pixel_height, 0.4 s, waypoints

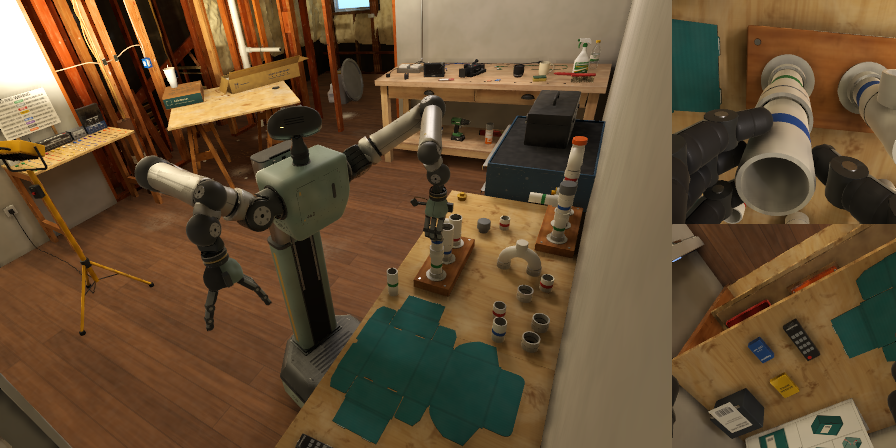R -340 702 714, 10 99 -13, 83 -1 55, 126, tips 0 -75 145, 23 74 147, 0 74 147, -23 74 147. L 259 868 1176, -1 100 -5, 52 5 85, 36, tips 0 24 144, 23 -16 144, 0 -29 147, -23 -20 146. Base. Camera 1102, -7 55 83, 99 13 0

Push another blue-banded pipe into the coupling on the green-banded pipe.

R236309400m500500500r500500500 L436235224500500500485t500485495i500500500m500520495r500506498 B500500500
